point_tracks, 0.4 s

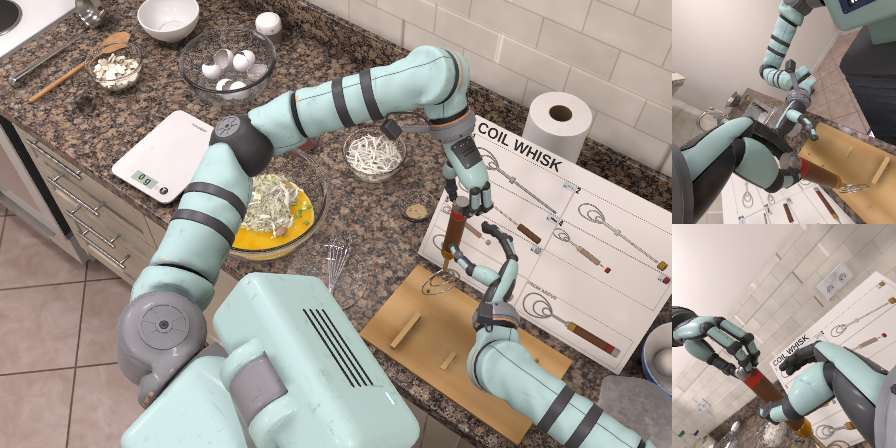R 204 24 1094, -57 -68 46, 82 -47 32, 51, tips 13 9 105, 17 71 106, 4 75 105. L 185 -31 1077, 1 56 83, -62 -65 45, 19, tips 12 -24 104, 17 -55 105, 4 -55 105. Base. Camera 1197, -2 -58 -81
0: (525.4, 296.9, 1.039)
1: (452.2, 250.3, 1.083)
2: (488.1, 227.7, 1.106)
3: (0.013, 0.009, 0.105)
4: (0.017, 0.071, 0.106)
5: (0.004, 0.075, 0.105)
10: (472.0, 150.1, 0.978)
11: (451.1, 194.2, 1.086)
12: (469.4, 210.7, 1.069)
13: (0.012, -0.024, 0.104)
14: (0.017, -0.055, 0.105)
15: (0.004, -0.055, 0.105)
base: (0.000, 0.000, 0.000)

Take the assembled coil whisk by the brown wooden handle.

0: (503.6, 266.8, 1.066)
1: (429.6, 225.2, 1.107)
2: (468.7, 200.2, 1.134)
3: (0.013, 0.003, 0.105)
4: (0.018, 0.074, 0.105)
5: (0.004, 0.076, 0.105)
10: (471.7, 150.1, 0.977)
11: (454.4, 197.4, 1.081)
12: (465.6, 207.5, 1.071)
13: (0.014, -0.038, 0.100)
14: (0.017, -0.046, 0.103)
15: (0.003, -0.050, 0.104)
